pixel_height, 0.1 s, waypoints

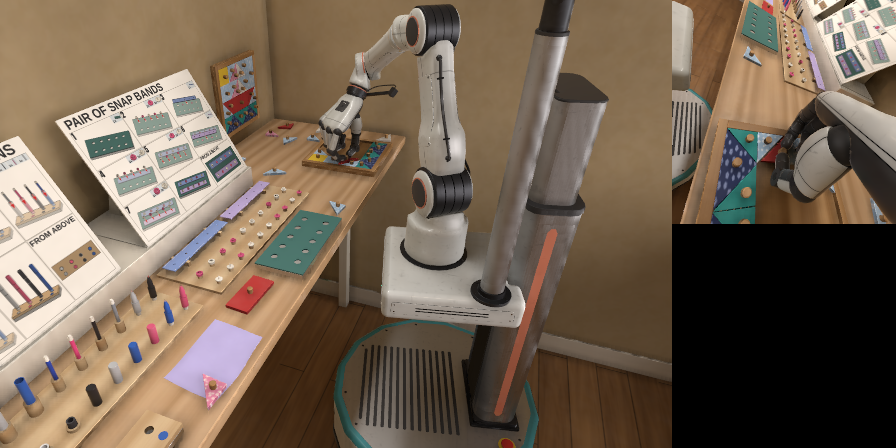R 28 617 1340, 4 100 1, -71 3 -70, 0, tips 25 50 154, 26 80 156, 9 62 98, -14 58 87, -31 57 79. Base. Camera 640, 0 54 84, 100 0 0

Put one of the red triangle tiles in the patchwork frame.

R345160019497500506501t499502499i500499499m500500500r500500501l501499500 B500500500
